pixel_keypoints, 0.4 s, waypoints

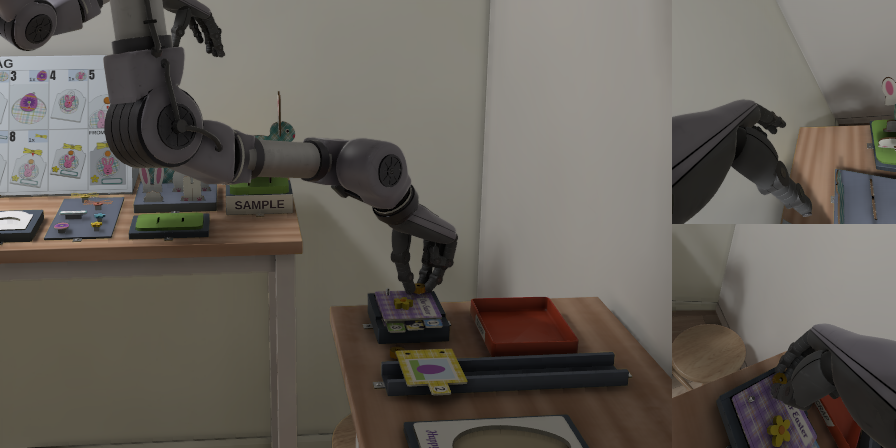R 121 87 1545, 0 95 30, 78 -19 60, 12, tips 15 32 124, 22 60 125, 5 59 125, -12 41 59, -27 37 54. L -287 -346 2127, 0 95 31, -73 21 -65, 96, tips 15 12 123, 26 -105 124, 5 -106 125, -16 -106 122, -40 -102 103. Base. Camera 609, 0 -95 -31

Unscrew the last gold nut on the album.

R583471499582591499581583499t501512496i499492497m500493497r500501498l500501497 L357156500 B500500500
